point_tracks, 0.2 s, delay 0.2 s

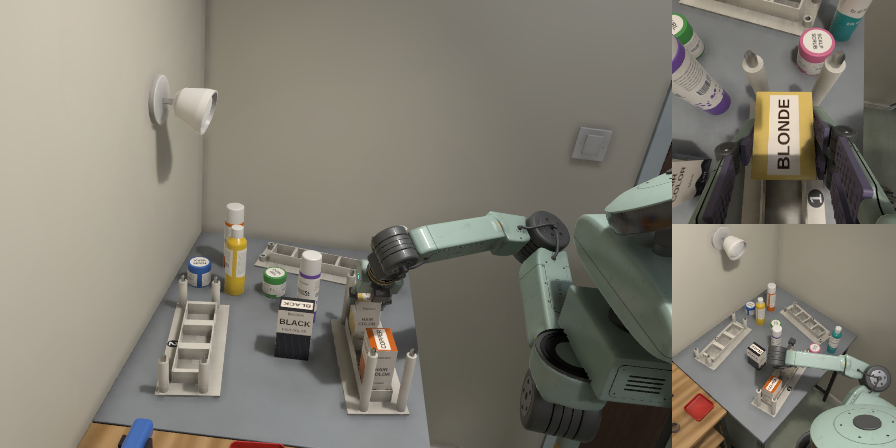R 67 161 1283, -16 46 87, 99 5 15, 49. Base. Camera 800, 11 -90 -43
0: (378.3, 276.1, 1.178)
1: (350.2, 297.0, 1.278)
2: (381.5, 298.1, 1.288)
base: (0.000, 0.000, 0.000)

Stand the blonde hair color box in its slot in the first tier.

0: (378.3, 276.6, 1.179)
1: (347.3, 297.5, 1.277)
2: (384.1, 298.7, 1.290)
